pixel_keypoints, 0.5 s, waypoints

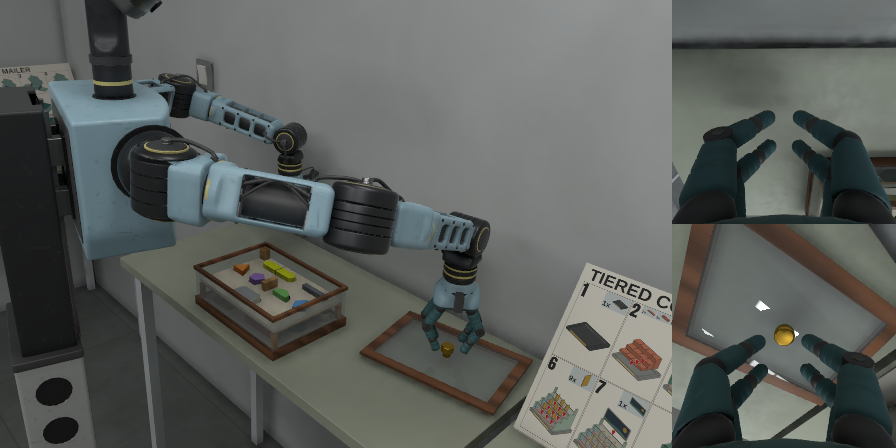R 215 219 1136, -5 91 40, 99 8 -7, 37, tips 18 -27 131, 19 26 131, -19 27 131, -19 -27 131. L -119 -4 1531, -4 92 40, 68 32 -66, 18, tips 19 17 131, 19 -17 131, -19 -16 131, -19 17 131. Base. Camera 704, 4 -92 -40

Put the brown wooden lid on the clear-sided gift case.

R619605508594684507627689507t500500500i500500500m500500500r500500500 L453430500456499502449494498t500499500i500501500m500500500r500500500 B500500500
